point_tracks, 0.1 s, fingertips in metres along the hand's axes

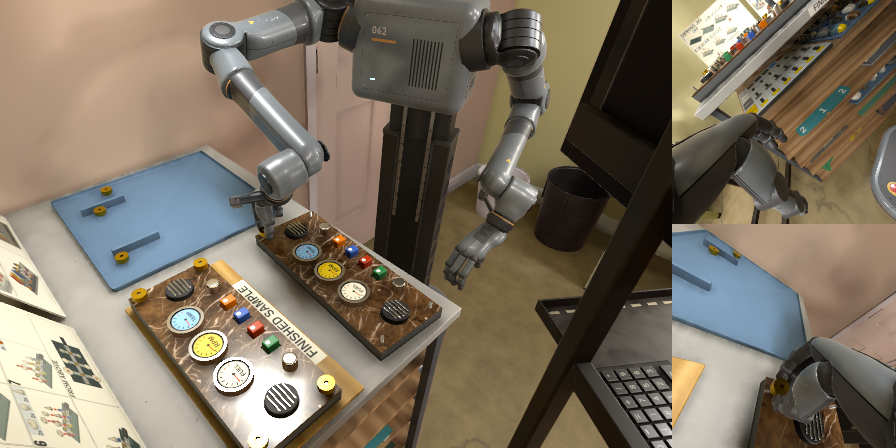R -156 12 988, -1 80 59, -37 -55 75, 17, tips 16 30 123, 25 65 124, 6 62 124, -13 40 62. L 323 116 1106, -2 80 60, 83 -32 45, 80, tips 17 2 123, 28 -94 124, 6 -95 125, -17 -96 121. Base. Camera 1533, 1 -80 -60
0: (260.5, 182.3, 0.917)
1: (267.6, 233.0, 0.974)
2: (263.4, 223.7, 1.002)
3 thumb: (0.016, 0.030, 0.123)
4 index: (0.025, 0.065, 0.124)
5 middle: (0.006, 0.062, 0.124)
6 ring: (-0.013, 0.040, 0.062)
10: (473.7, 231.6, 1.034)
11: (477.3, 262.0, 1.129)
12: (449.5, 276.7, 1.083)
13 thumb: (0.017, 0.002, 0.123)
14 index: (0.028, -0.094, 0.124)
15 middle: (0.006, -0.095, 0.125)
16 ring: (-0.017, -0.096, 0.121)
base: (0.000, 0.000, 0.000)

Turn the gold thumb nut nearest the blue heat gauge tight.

0: (259.7, 181.9, 0.919)
1: (264.1, 231.0, 0.981)
2: (265.9, 224.9, 0.999)
3 thumb: (0.020, 0.056, 0.114)
4 index: (0.024, 0.053, 0.120)
5 middle: (0.006, 0.051, 0.119)
6 ring: (-0.013, 0.040, 0.059)
10: (473.5, 231.4, 1.034)
11: (477.2, 261.8, 1.129)
12: (449.3, 276.6, 1.083)
13 thumb: (0.016, 0.001, 0.123)
16 ring: (-0.016, -0.095, 0.121)
